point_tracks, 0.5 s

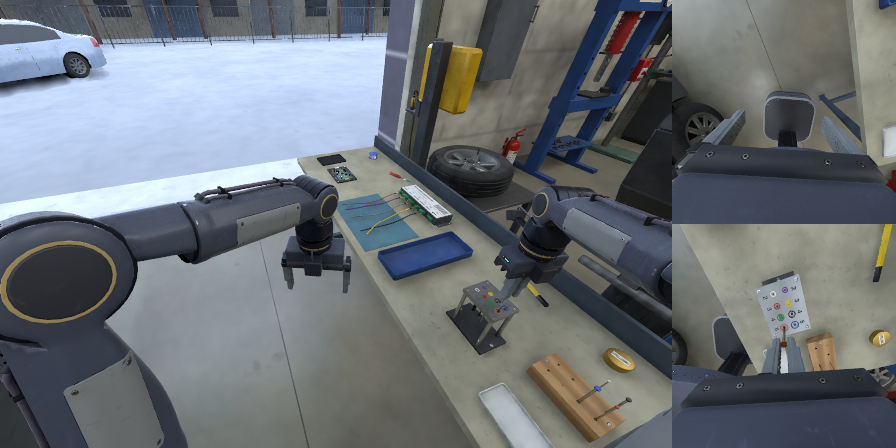R 384 147 591, 0 79 61, 99 -9 12, 9. L -40 133 592, 0 79 61, 100 5 -7, 110. Base. Camera 686, 0 -79 -62
0: (534.7, 250.1, 0.517)
1: (503.8, 290.6, 0.589)
2: (515.6, 289.0, 0.593)
10: (314.3, 243.0, 0.518)
11: (346.4, 285.6, 0.588)
12: (287.8, 281.5, 0.597)
base: (0.000, 0.000, 0.000)

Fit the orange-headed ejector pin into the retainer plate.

0: (520.8, 271.6, 0.556)
1: (495.0, 306.8, 0.629)
2: (502.8, 305.7, 0.631)
10: (314.4, 243.0, 0.519)
11: (346.4, 285.5, 0.588)
12: (287.9, 281.5, 0.597)
